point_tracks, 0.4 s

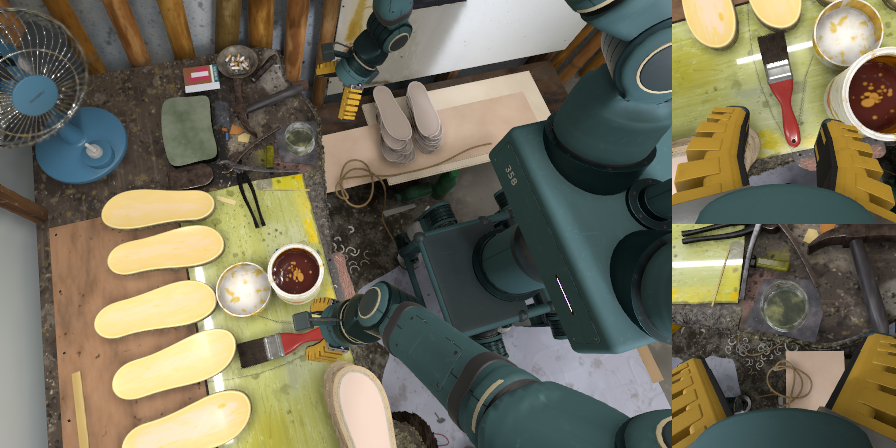R -11 -285 867, -58 46 67, -40 -88 26, 87. L -31 185 668, -53 34 78, 8 -90 44, 52. Camera 885, 7 -31 -95
0: (363.5, 56.6, 0.786)
1: (339.5, 115.7, 0.853)
2: (320.9, 78.0, 0.881)
10: (357.0, 319.9, 0.575)
11: (319.3, 309.0, 0.684)
12: (315.3, 351.0, 0.653)

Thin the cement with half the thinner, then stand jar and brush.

0: (363.5, 56.7, 0.786)
1: (339.5, 115.8, 0.853)
2: (320.8, 78.1, 0.881)
10: (354.3, 319.7, 0.664)
11: (311.9, 313.5, 0.760)
12: (318.1, 350.4, 0.737)
